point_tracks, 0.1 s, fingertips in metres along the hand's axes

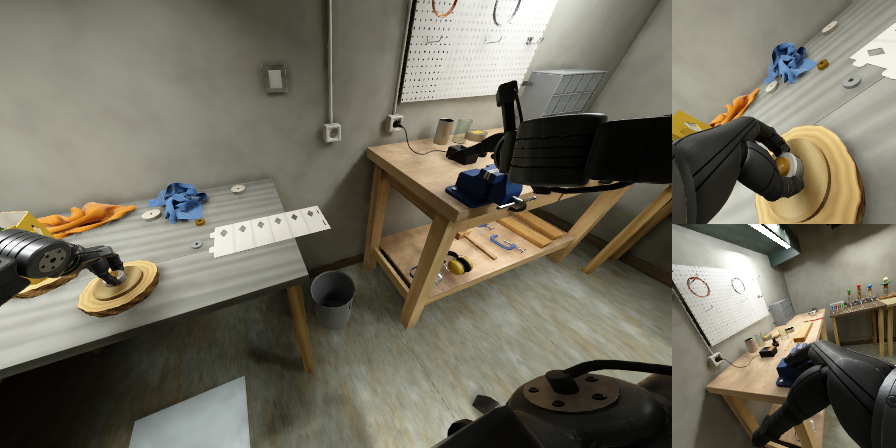R 266 -142 430, -30 -13 94, 92 -31 25, 81, tips 13 -10 103, 18 89 104, 3 90 105, -11 90 102, -24 88 86. L -537 124 548, 1 76 65, 50 56 -66, 34, tips 14 -17 104, 17 -62 105, 3 -66 106, -11 -59 102, -23 -59 91. Base. Head -22 38. Camera 1292, 0 -78 -62
0: (548.7, 133.5, 0.317)
1: (452.9, 155.1, 0.417)
2: (492.8, 143.3, 0.443)
3 thumb: (0.013, -0.010, 0.103)
4 index: (0.018, 0.089, 0.104)
5 middle: (0.003, 0.090, 0.105)
6 ring: (-0.011, 0.090, 0.102)
7 little: (-0.024, 0.088, 0.086)
10: (78.5, 238.7, 0.470)
11: (113.6, 282.0, 0.530)
12: (117.1, 266.2, 0.566)
13 thumb: (0.014, -0.017, 0.104)
14 index: (0.017, -0.062, 0.105)
15 middle: (0.003, -0.066, 0.106)
16 ring: (-0.011, -0.059, 0.102)
17 little: (-0.023, -0.059, 0.091)
base: (0.000, 0.000, 0.000)
head: (-0.392, 0.670)

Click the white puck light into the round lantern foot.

0: (548.6, 133.8, 0.317)
1: (452.9, 155.2, 0.417)
2: (492.8, 143.5, 0.443)
10: (72.7, 232.8, 0.460)
11: (109.0, 278.3, 0.518)
12: (113.0, 261.4, 0.557)
13 thumb: (0.014, -0.014, 0.104)
14 index: (0.017, -0.066, 0.105)
15 middle: (0.003, -0.069, 0.106)
16 ring: (-0.011, -0.064, 0.102)
17 little: (-0.023, -0.063, 0.091)
